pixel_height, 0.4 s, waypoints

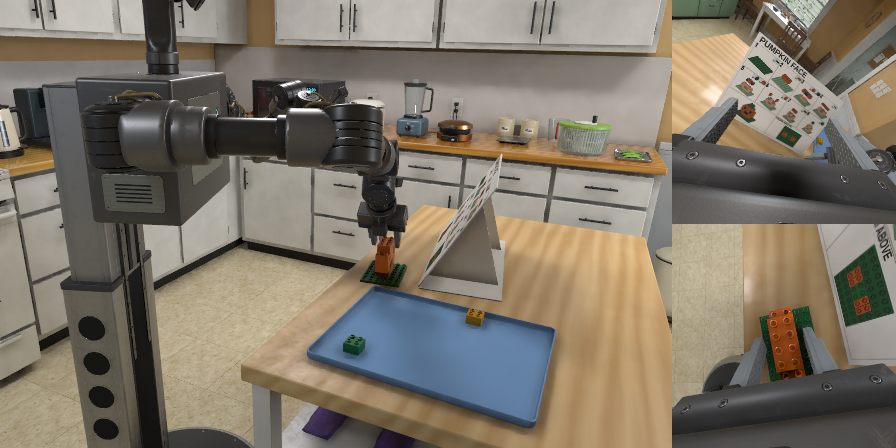R 134 445 1198, 17 83 53, 96 -1 -29, 48. L 107 218 1471, 90 28 -34, -21 -40 -89, 110. Camera 537, 1 32 95, 100 -2 0

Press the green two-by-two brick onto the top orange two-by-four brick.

R384225140500502501500 L371131319
